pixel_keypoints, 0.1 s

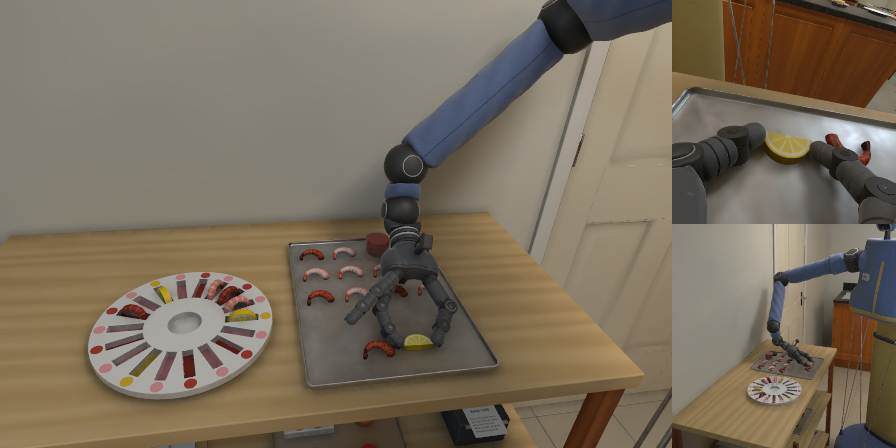R 146 188 773, 5 81 -58, -97 -10 -22, 87, tips 0 -29 177, 15 126 155, -15 36 179. Base. Camera 567, 3 -87 -49

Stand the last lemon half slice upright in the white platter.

R572565493607658492557654496t500504499i500500500m500495499 B500500500
